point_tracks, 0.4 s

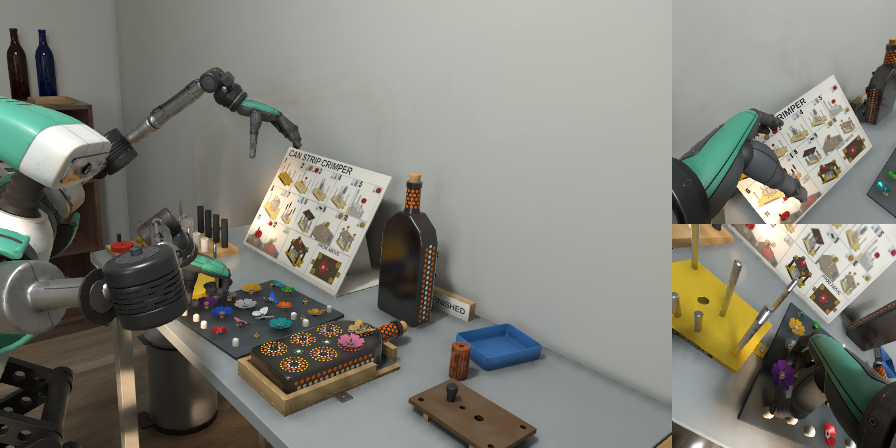R -270 170 1231, -3 95 30, 74 -18 65, 21, tips 16 21 106, 17 70 107, 6 43 71, -10 40 63, -22 39 57. L -150 -187 1448, 24 97 6, -93 25 -28, 96, tips 15 12 123, 21 -106 124, 4 -106 125, -13 -107 122, -28 -104 102. Base. Camera 555, 4 -95 -30
0: (204.8, 250.4, 1.195)
1: (198.1, 306.6, 1.218)
2: (215.3, 301.3, 1.244)
3: (0.016, 0.021, 0.106)
4: (0.017, 0.070, 0.107)
5: (0.006, 0.043, 0.071)
6: (-0.010, 0.040, 0.063)
7: (-0.022, 0.039, 0.057)
10: (262.0, 99.7, 1.441)
11: (251.5, 152.3, 1.431)
12: (296.3, 142.4, 1.464)
13: (0.015, 0.012, 0.123)
14: (0.021, -0.106, 0.124)
15: (0.004, -0.106, 0.125)
16: (-0.013, -0.107, 0.122)
17: (-0.028, -0.104, 0.102)
base: (0.000, 0.000, 0.000)

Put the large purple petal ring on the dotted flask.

0: (204.6, 245.2, 1.191)
1: (198.1, 301.7, 1.214)
2: (214.8, 296.6, 1.240)
4: (0.017, 0.068, 0.107)
6: (-0.010, 0.041, 0.063)
7: (-0.021, 0.039, 0.057)
